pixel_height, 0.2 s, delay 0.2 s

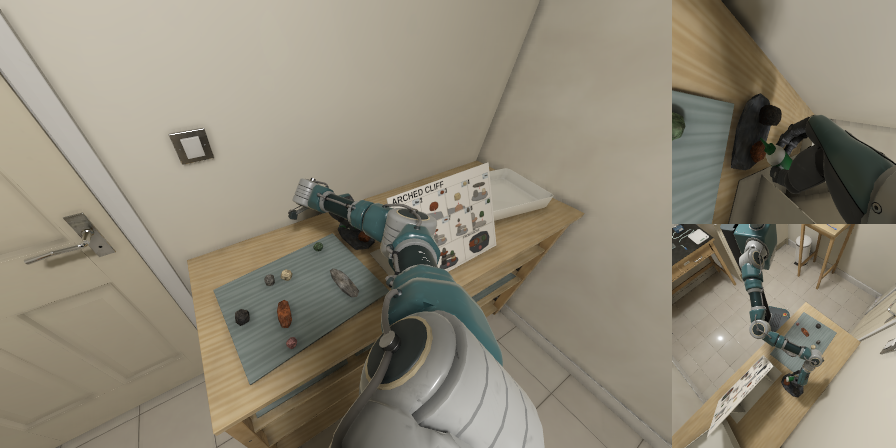R 55 574 655, 66 72 -20, 16 12 98, 25, tips 16 27 124, 24 67 126, 7 66 125, -10 43 56, -22 42 51. Base. Head -57 41. Camera 671, 0 66 75, 100 0 0

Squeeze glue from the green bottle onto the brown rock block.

R371222084487493461485t502518495i499491498m499491497r500500500l500500500 B500500500 E501500
